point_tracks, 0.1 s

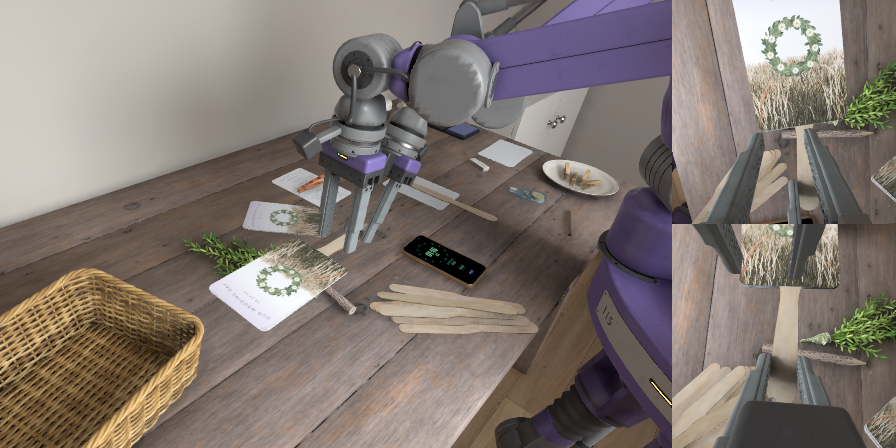R 38 10 761, -40 89 22, -71 -46 53, 26. L 2 16 674, -16 85 51, -72 -45 53, 39. Camera 576, 10 -82 -56
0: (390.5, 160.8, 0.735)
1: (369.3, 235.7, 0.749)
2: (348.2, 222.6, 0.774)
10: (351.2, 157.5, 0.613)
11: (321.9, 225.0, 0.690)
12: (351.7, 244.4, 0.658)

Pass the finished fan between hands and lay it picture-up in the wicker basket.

0: (390.7, 160.8, 0.734)
1: (363.5, 232.0, 0.756)
2: (354.1, 226.1, 0.766)
10: (365.8, 168.2, 0.562)
11: (330.6, 238.6, 0.641)
12: (367.2, 262.8, 0.606)
